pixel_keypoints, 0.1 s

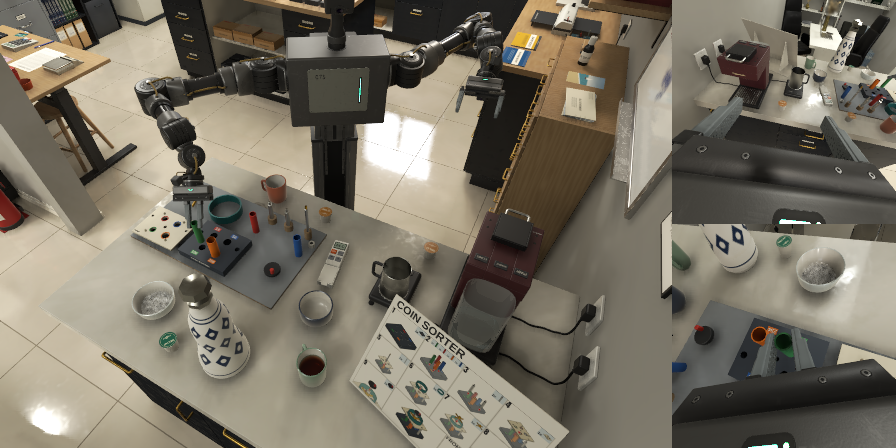R -440 1 1265, 3 100 6, -100 3 -2, 22. L 455 -366 1313, -34 89 -31, -92 -24 32, 110. Base. Camera 1090, 0 -67 -74

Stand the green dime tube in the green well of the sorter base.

R357448507362504506355504507 L647287500 B500500500
